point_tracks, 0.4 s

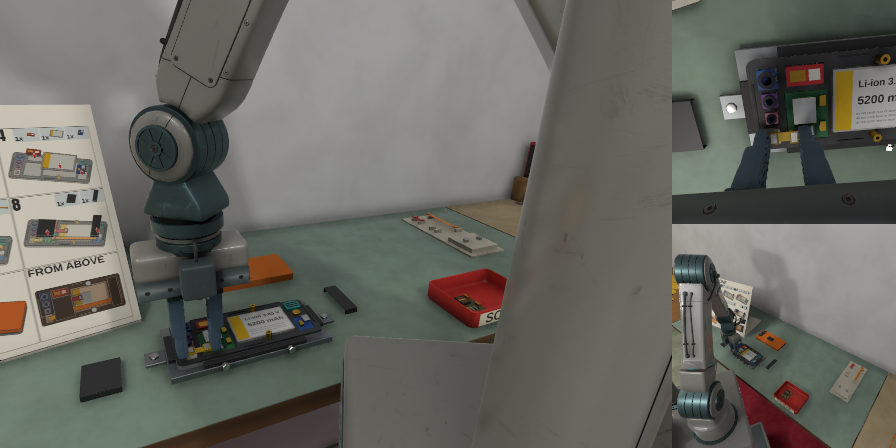R -155 132 473, -4 94 34, 89 -12 44, 25. Base. Camera 325, 5 -94 -34
0: (188.9, 241.7, 0.432)
1: (176.3, 344.8, 0.463)
2: (217.4, 335.0, 0.483)
base: (0.000, 0.000, 0.000)

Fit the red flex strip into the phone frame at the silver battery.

0: (189.6, 241.2, 0.433)
1: (169.9, 345.8, 0.461)
2: (224.5, 332.8, 0.488)
